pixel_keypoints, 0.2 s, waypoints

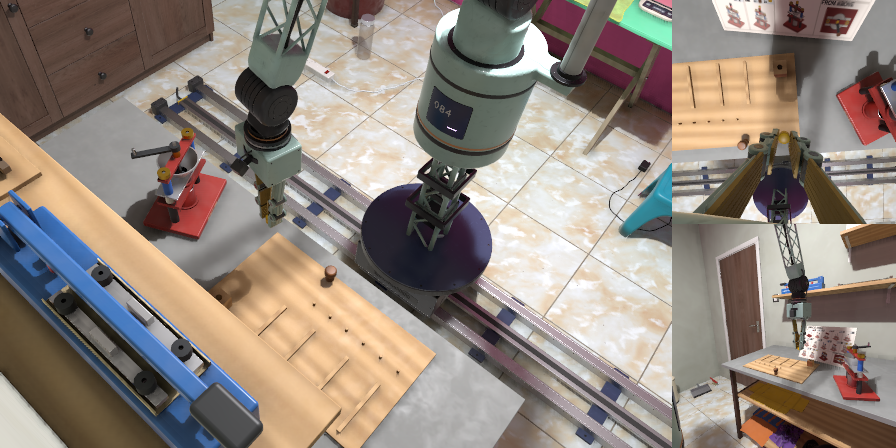R -145 -25 1326, -6 60 79, -60 -66 45, 21. Camera 1262, 7 -59 -80

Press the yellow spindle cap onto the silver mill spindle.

R411398500416460502410446499
